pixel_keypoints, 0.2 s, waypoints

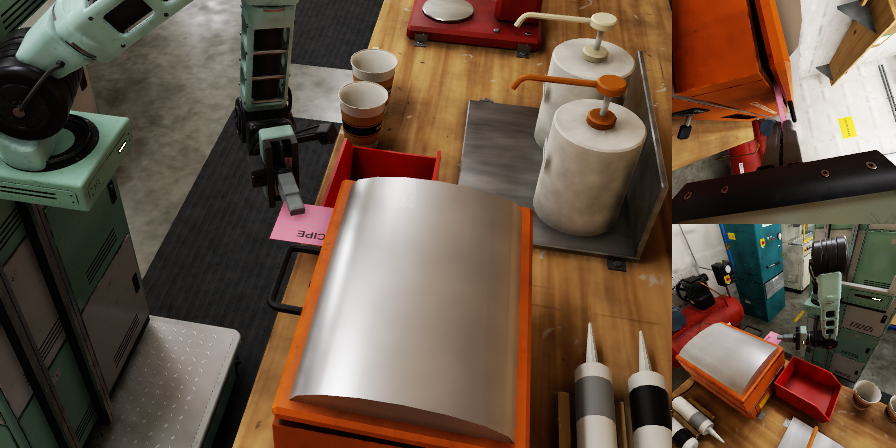R -54 -19 1016, 28 66 -70, 1 -73 -68, 1. Camera 862, 1 -73 -68

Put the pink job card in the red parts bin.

R440399500459484499459471502
